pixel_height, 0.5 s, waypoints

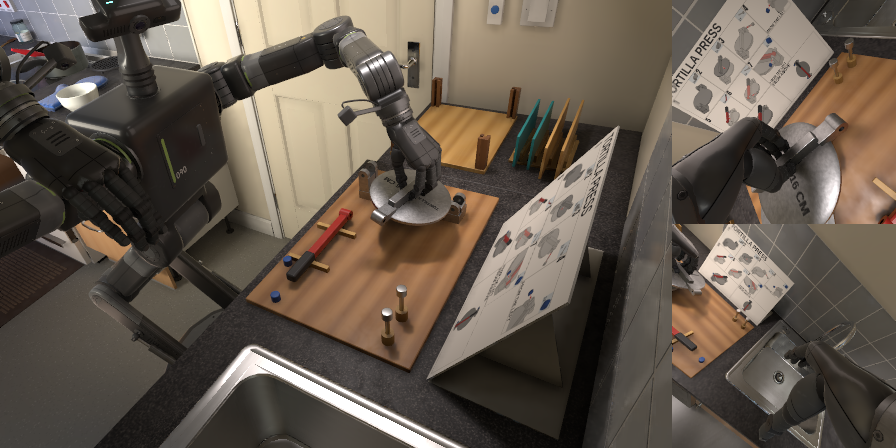R -302 330 444, 0 100 0, 92 0 -38, 96, tips 15 -12 123, 21 106 124, 4 106 125, -13 107 122, -28 104 102. L 95 530 744, -6 99 13, -67 -14 73, 9, tips 17 -36 123, 22 -60 126, 3 -60 125, -13 -59 121, -27 -54 109. Base. Camera 657, -6 63 77, 100 9 0

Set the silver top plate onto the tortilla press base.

R118219326500500500500 L412172139507424506491t502462478i497527487m501511495r500504499l500499500 B500500500
